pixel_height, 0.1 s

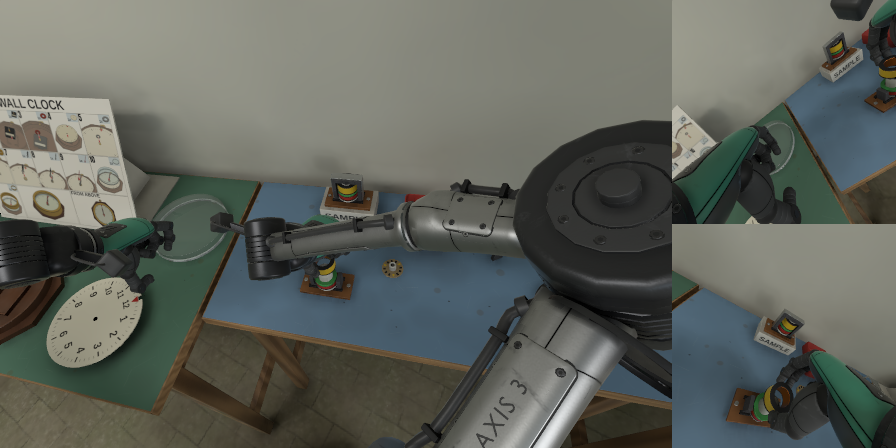R -79 528 328, 1 100 2, 47 -2 88, 37, tips 15 18 125, 24 70 125, 6 71 125, -10 42 56, -22 42 51. L -354 487 306, 0 100 -1, -21 -1 -98, 31, tips 16 -15 108, 16 -79 108, 6 -44 75, -10 -40 66, -21 -39 60. Base. Camera 617, -8 79 61, 99 10 0

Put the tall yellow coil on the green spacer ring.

R321259087498500500485t501511498i499494499m500495499r500500500l500500500 L160265130500500500499t499500500i499500501m500500500r500500500l500500500
